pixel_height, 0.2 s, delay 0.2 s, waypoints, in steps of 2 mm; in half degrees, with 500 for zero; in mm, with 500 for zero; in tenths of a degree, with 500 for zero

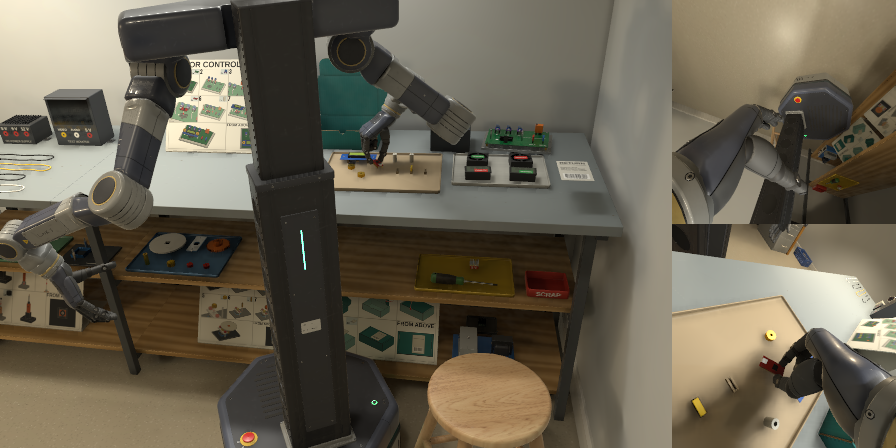R 73 713 1611, 0 100 0, -95 0 -31, 4, tips 15 33 124, 16 60 125, 7 44 67, -10 40 60, -21 39 54. L -576 797 1131, 77 38 52, 7 -85 52, 96, tips 15 12 123, 21 -106 124, 4 -106 125, -13 -107 122, -28 -104 102. Base. Camera 1545, -3 50 87, 100 6 0

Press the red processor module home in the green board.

R380135452500500500496t501512496i502488496m500501497r500501497l500502497 L109290374500500501500 B500500500
